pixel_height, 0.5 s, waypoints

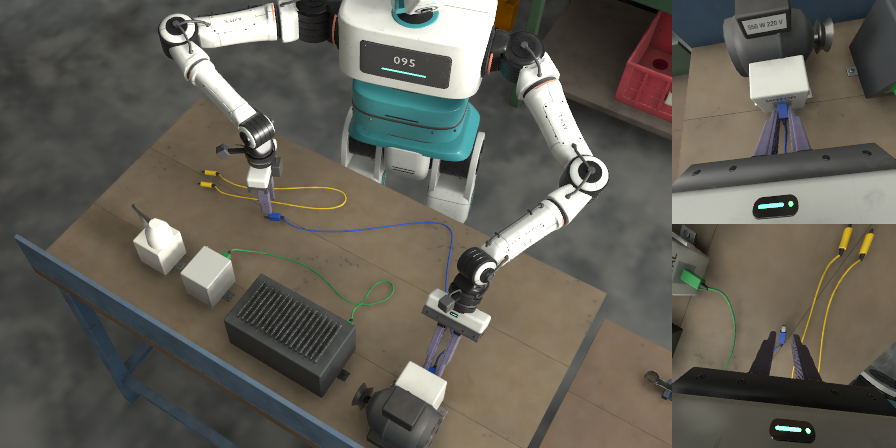R -200 1542 1160, 0 100 0, 13 0 99, 30. L 171 1559 723, -31 82 -48, -84 0 54, 17. Base. Camera 1607, -2 82 58, 100 2 0

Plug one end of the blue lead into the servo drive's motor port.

R267202064500500500500 L433368049499500500483 B501500499
